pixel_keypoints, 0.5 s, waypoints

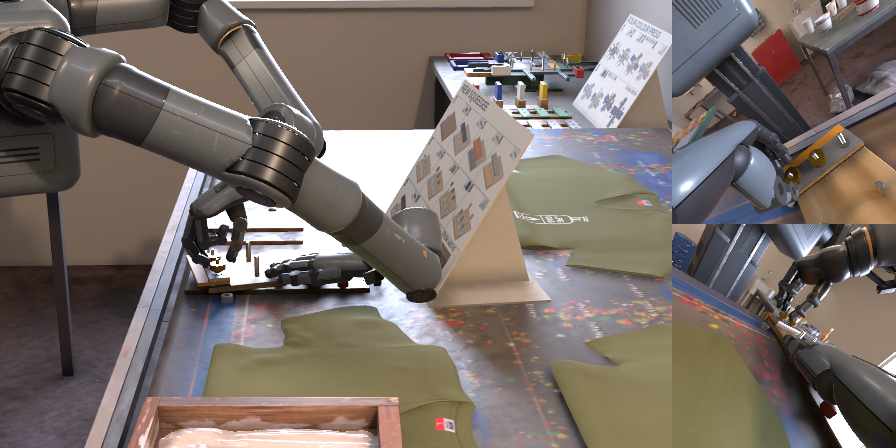R -25 137 1746, -26 84 47, -79 -47 41, 28, tips 58 103 74, 33 143 96, 6 153 101, -22 144 97. L -183 47 1732, 0 95 32, 97 -8 22, 25, tips 17 -26 123, 25 -67 125, 6 -67 124, -13 -40 67. Base. Camera 657, 0 -95 -32

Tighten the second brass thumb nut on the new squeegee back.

R503533500494640501472618500t501500500i500500500m499497501r500499499 L378433501387538508375550493t500500500i500500500m500500500r500500500 B500500500
